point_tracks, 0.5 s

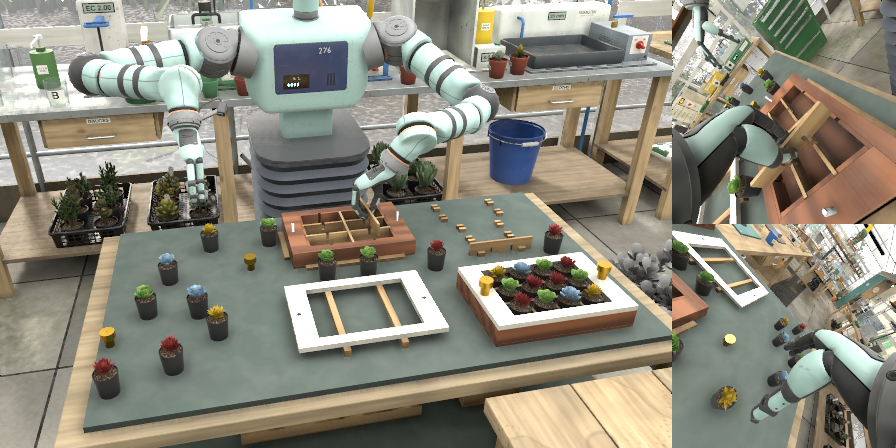R -274 -74 1203, 0 87 49, 21 48 -85, 81, tips 13 -10 103, 18 89 104, 3 90 105. L 67 -26 1313, 1 87 49, 98 -11 18, 0, tips 13 -33 104, 17 -46 105, 3 -45 106. Base. Camera 699, 0 -87 -49
0: (189.9, 128.4, 1.144)
1: (196.9, 175.2, 1.246)
2: (197.6, 196.9, 1.160)
3: (0.013, -0.010, 0.103)
4: (0.018, 0.089, 0.104)
5: (0.003, 0.090, 0.105)
10: (367.1, 160.0, 1.254)
11: (370.6, 210.5, 1.315)
12: (361.5, 211.5, 1.311)
13: (0.013, -0.033, 0.104)
14: (0.017, -0.046, 0.105)
15: (0.003, -0.045, 0.106)
base: (0.000, 0.000, 0.000)

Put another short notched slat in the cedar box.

10: (368.9, 162.2, 1.260)
11: (370.3, 213.0, 1.319)
12: (361.2, 213.2, 1.317)
13: (0.014, -0.043, 0.100)
14: (0.018, -0.040, 0.103)
15: (0.004, -0.041, 0.104)
